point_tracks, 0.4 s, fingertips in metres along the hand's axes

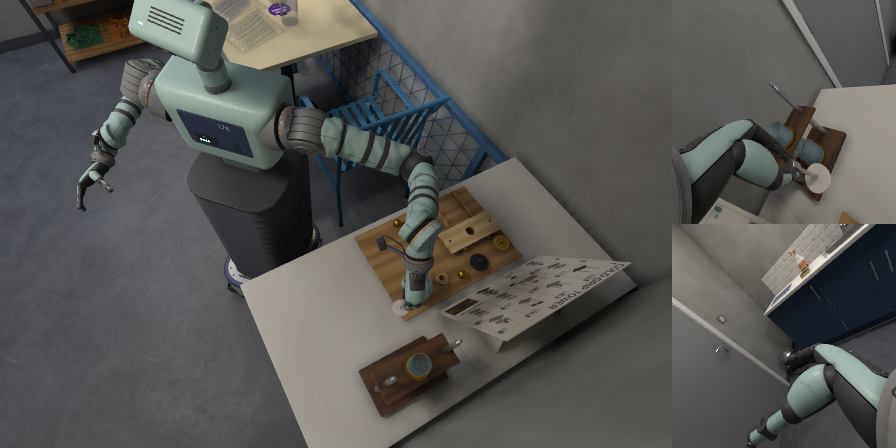R -705 -75 1064, 48 82 -31, -86 51 1, 81, tips 13 -10 103, 18 89 104, 3 90 105. L 167 183 865, -3 47 88, -8 -88 47, 2, tips 13 -29 104, 13 -50 106, 5 -38 53. Base. Camera 1115, 3 -48 -88
0: (83.5, 165.7, 1.101)
1: (109.0, 188.5, 1.063)
2: (79.7, 206.0, 1.064)
3 thumb: (0.013, -0.010, 0.103)
4 index: (0.018, 0.089, 0.104)
5 middle: (0.003, 0.090, 0.105)
10: (416.4, 283.6, 0.759)
11: (404.2, 295.5, 0.870)
12: (405.8, 304.5, 0.859)
13 thumb: (0.013, -0.029, 0.104)
14 index: (0.013, -0.050, 0.106)
15 middle: (0.005, -0.038, 0.053)
base: (0.000, 0.000, 0.000)

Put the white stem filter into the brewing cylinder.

0: (83.5, 165.8, 1.101)
1: (109.0, 188.5, 1.063)
2: (79.7, 206.1, 1.064)
10: (435.7, 318.1, 0.681)
11: (419.7, 327.1, 0.791)
12: (421.7, 336.5, 0.781)
13 thumb: (0.014, -0.044, 0.100)
14 index: (0.015, -0.036, 0.100)
